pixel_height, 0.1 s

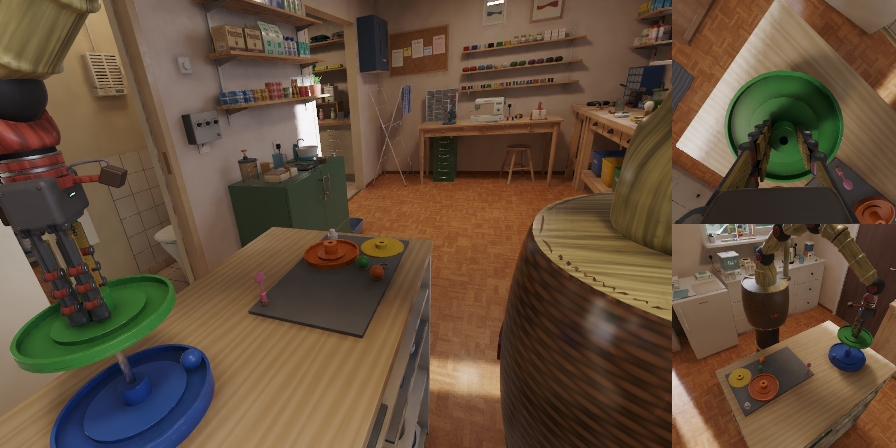R -369 238 390, 1 100 0, -32 0 95, 38. Base. Camera 458, -4 37 93, 100 10 0

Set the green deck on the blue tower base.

R096306206500500500489 B500500500
